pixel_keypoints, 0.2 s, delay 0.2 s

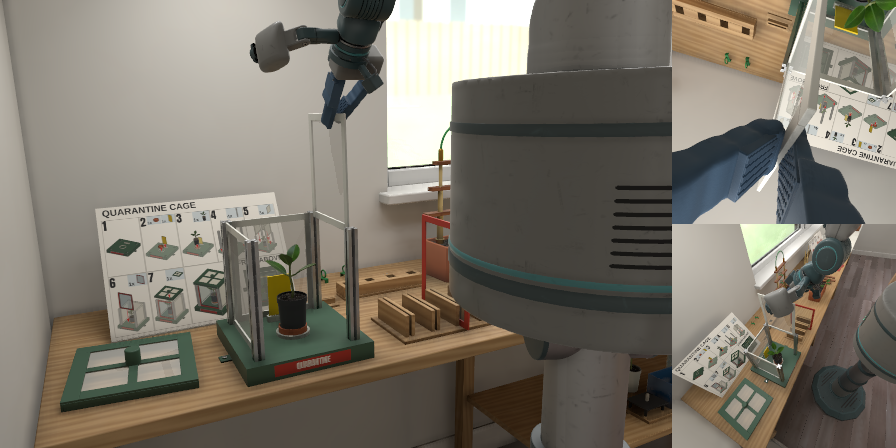R -10 -199 1039, -23 65 73, -91 11 -39, 3. Base. Camera 477, -3 -98 -21

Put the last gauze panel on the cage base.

R510302511499379509490379511 B500500500
